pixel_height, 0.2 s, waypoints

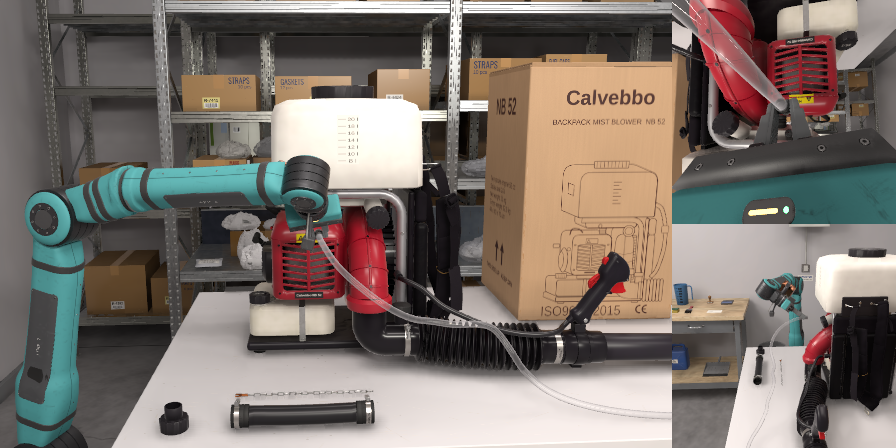R -40 261 1311, 7 59 81, -98 17 -3, 17. Camera 587, 0 18 98, 100 1 0

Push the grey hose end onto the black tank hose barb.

R319221347500501499491
